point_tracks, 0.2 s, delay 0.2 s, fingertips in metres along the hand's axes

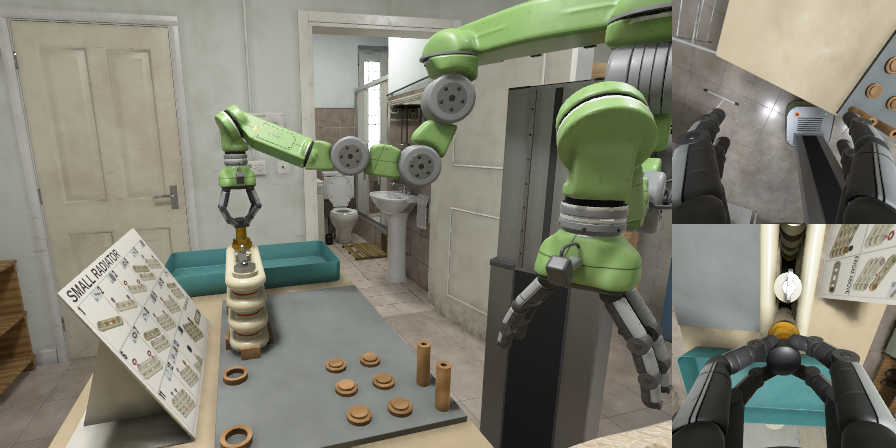R -255 -6 1043, 2 98 21, -93 9 -34, 11, tips 19 -14 145, 18 13 145, -18 13 145, -18 -13 145. L 273 152 446, 2 98 21, -64 -15 75, 126, tips 18 74 147, 18 -74 147, -18 -74 147, -18 74 147. Base. Camera 458, -2 -98 -21
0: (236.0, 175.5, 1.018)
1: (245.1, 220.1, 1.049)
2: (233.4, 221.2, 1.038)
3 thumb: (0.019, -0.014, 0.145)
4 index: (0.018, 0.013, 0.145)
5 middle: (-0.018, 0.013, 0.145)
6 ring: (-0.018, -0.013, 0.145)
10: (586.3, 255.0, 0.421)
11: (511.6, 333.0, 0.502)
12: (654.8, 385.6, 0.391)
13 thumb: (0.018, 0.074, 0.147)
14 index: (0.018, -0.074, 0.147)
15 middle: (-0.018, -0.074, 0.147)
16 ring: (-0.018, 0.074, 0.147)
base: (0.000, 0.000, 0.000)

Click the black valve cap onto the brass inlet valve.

0: (235.7, 175.3, 1.019)
1: (243.5, 220.1, 1.048)
2: (234.6, 220.9, 1.040)
3 thumb: (0.020, -0.014, 0.145)
4 index: (0.018, 0.012, 0.145)
5 middle: (-0.018, 0.012, 0.145)
10: (585.1, 254.7, 0.422)
11: (510.6, 332.6, 0.502)
12: (653.4, 385.1, 0.392)
